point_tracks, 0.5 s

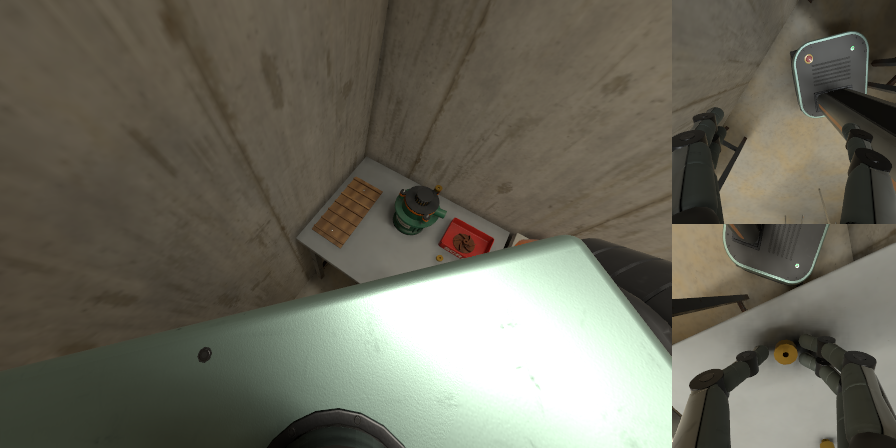R 282 281 807, 1 44 90, -56 -74 37, 33, tips 0 -26 145, 12 24 147, -12 24 147. L -272 450 686, 0 44 90, 100 4 -2, 126, tips 0 75 146, 12 -74 147, -12 -74 147. Base. Camera 867, 0 -44 -90
0: (425.2, 296.1, 0.699)
1: (418.4, 307.5, 0.797)
2: (408.4, 294.7, 0.816)
3: (0.000, -0.026, 0.145)
4: (0.012, 0.024, 0.147)
5: (-0.012, 0.024, 0.147)
10: (229.5, 377.4, 0.578)
11: (269.8, 371.3, 0.684)
12: (222.4, 369.1, 0.687)
13: (0.000, 0.075, 0.146)
14: (0.012, -0.074, 0.147)
15: (-0.012, -0.074, 0.147)
base: (0.000, 0.000, 0.000)

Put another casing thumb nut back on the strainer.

0: (425.2, 296.0, 0.699)
1: (416.3, 304.6, 0.802)
2: (410.5, 297.3, 0.813)
3: (0.000, -0.015, 0.145)
4: (0.012, 0.012, 0.147)
5: (-0.012, 0.012, 0.147)
10: (229.6, 377.4, 0.577)
11: (269.9, 371.4, 0.684)
12: (222.5, 369.2, 0.687)
13: (0.000, 0.075, 0.145)
